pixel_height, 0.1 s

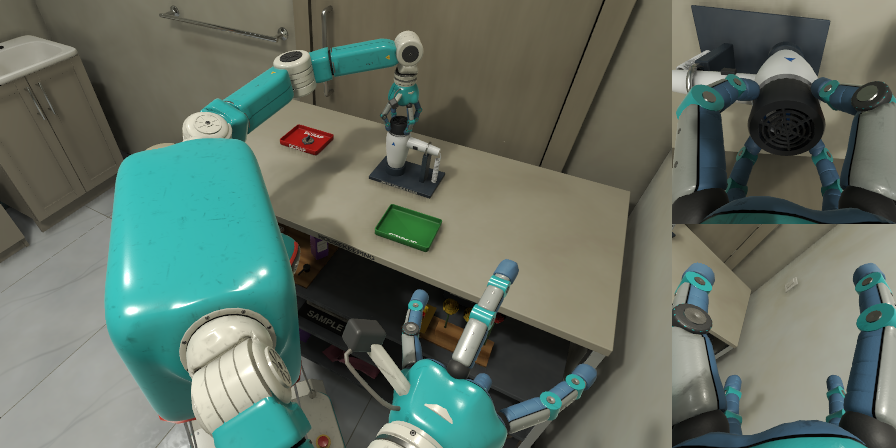R 134 327 204, 62 7 78, 78 -13 -61, 126, tips 0 -73 123, 72 0 123, 0 72 123, -72 0 123. L 178 622 1070, 1 100 0, -94 1 -35, 58, tips 0 37 122, 35 0 123, 0 -34 123, -36 0 123. Base. Camera 796, -1 69 73, 100 1 0

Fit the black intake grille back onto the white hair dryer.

R492334468 L400124174500453500511t500504501i505500500m500493500r496500500 B500500500
